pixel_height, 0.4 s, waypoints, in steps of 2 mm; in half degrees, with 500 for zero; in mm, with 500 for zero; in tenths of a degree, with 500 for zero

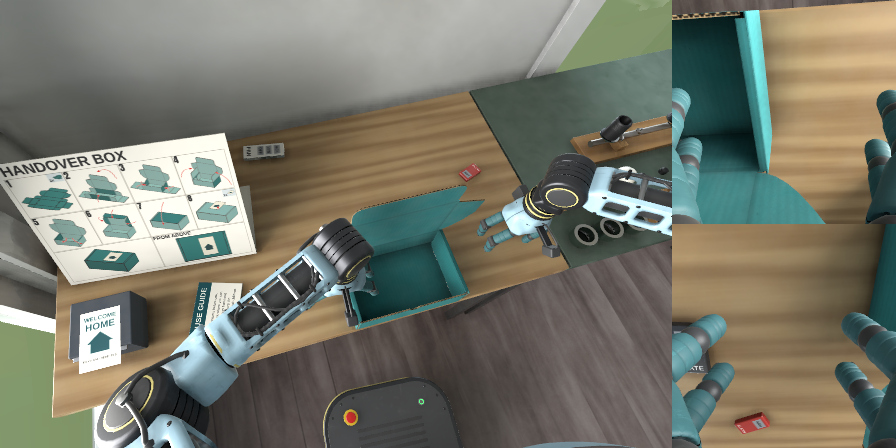R 373 708 307, -1 100 1, -97 -1 -23, 71, tips 18 -44 131, 19 44 131, -19 44 131, -19 -43 131. L 20 702 188, 1 100 1, -98 1 -20, 112, tips 19 66 131, 19 -66 131, -19 -66 131, -19 66 131. Base. Camera 1607, 2 91 42, 100 -2 0

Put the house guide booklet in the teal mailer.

R549218447502508500500t500500500i500501500m500501500r500500500 L258314452499515501500t500501500i500499500m500500500r500501500 B500500500
